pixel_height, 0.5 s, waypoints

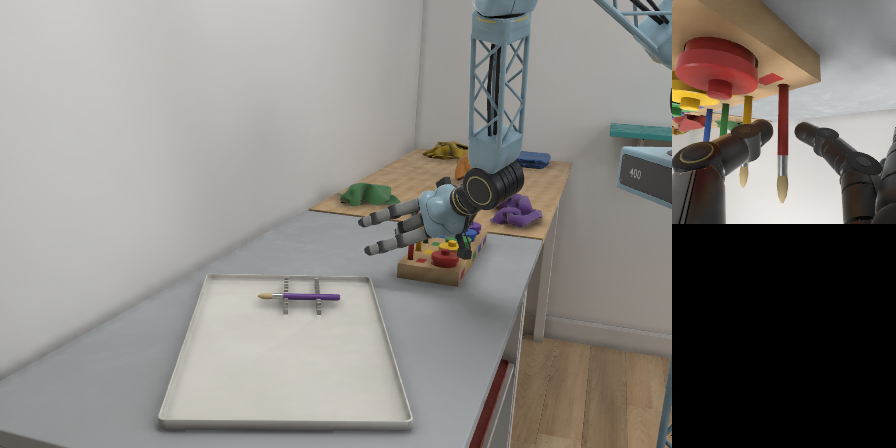R 183 418 1529, -39 57 73, -89 -3 -46, 22, tips 0 -24 176, 30 120 161, 0 22 178, -30 118 163. Base. Camera 510, 1 25 97, 100 -4 0

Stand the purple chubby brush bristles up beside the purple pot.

R418230102500501500501t500500500i500505495m500500500r500507494 B500500500
